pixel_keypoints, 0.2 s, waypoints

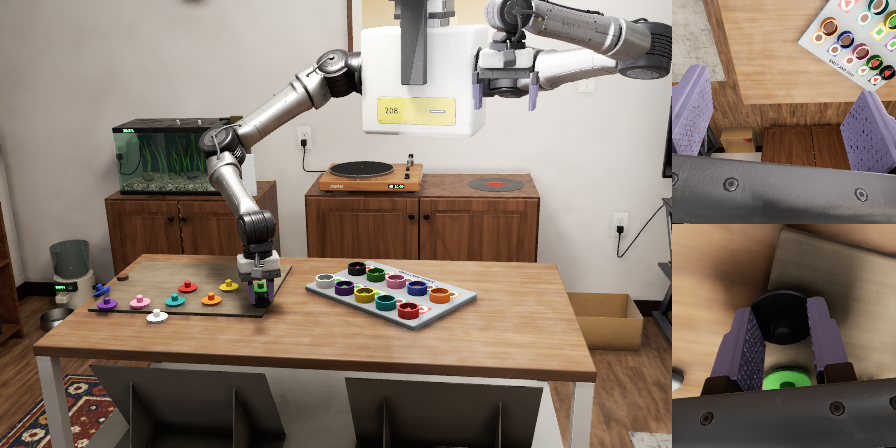R -181 172 1712, 4 95 30, -97 11 -23, 33. L 332 -238 1399, 3 95 30, -93 -8 36, 94. Base. Camera 705, -3 -95 -30

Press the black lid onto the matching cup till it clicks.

R421536500435604500414608500 B500500500
